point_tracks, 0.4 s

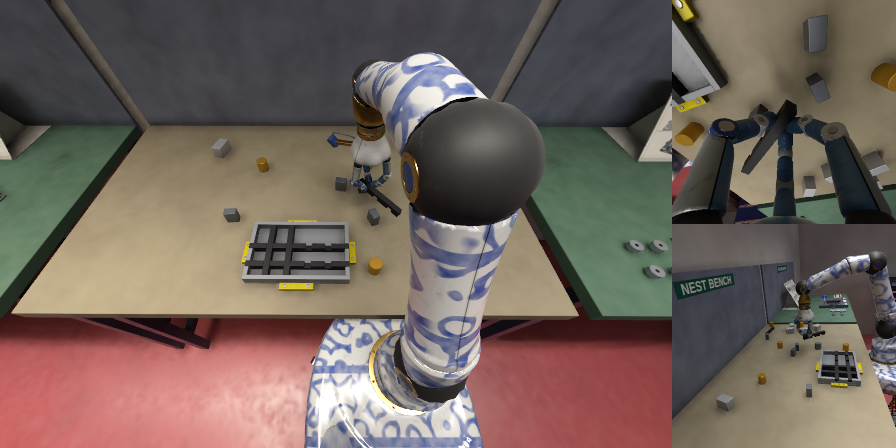R 86 -105 644, 8 59 80, 76 -55 33, 8, tips 0 -18 146, 6 6 143, -7 6 143. Base. Head 0 55. Camera 1417, 0 -57 -82
0: (369.6, 143.7, 0.548)
1: (364.2, 185.4, 0.640)
2: (371.9, 180.0, 0.649)
3: (0.000, -0.018, 0.146)
4: (0.006, 0.006, 0.143)
5: (-0.007, 0.006, 0.143)
base: (0.000, 0.000, 0.000)
head: (0.001, 0.961)

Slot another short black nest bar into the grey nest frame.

0: (332.9, 166.9, 0.521)
1: (329.5, 207.1, 0.611)
2: (337.3, 205.7, 0.614)
3: (0.000, 0.007, 0.131)
4: (0.005, -0.010, 0.137)
5: (-0.004, -0.011, 0.136)
head: (-0.002, 0.960)
